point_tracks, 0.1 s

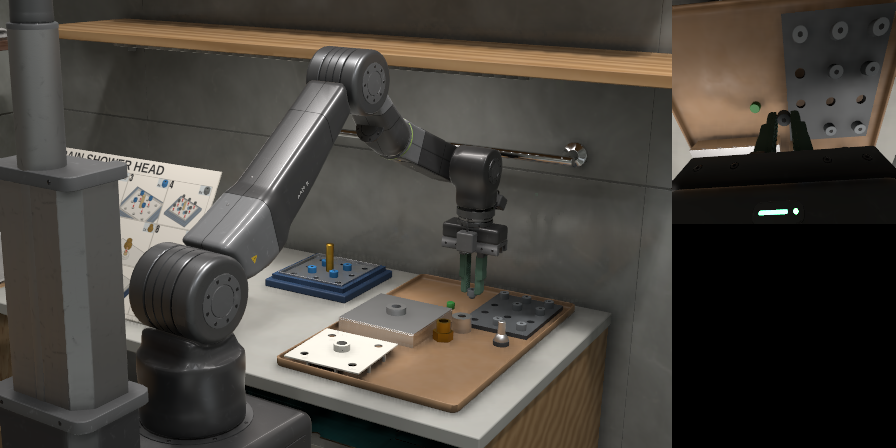R 252 115 1871, -1 96 27, 85 15 -51, 16. Base. Camera 677, 1 -96 -27
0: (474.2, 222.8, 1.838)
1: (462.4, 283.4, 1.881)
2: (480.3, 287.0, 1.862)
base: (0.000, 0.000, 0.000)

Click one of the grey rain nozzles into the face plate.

0: (447.7, 214.3, 1.857)
1: (440.4, 275.3, 1.895)
2: (450.2, 277.2, 1.885)
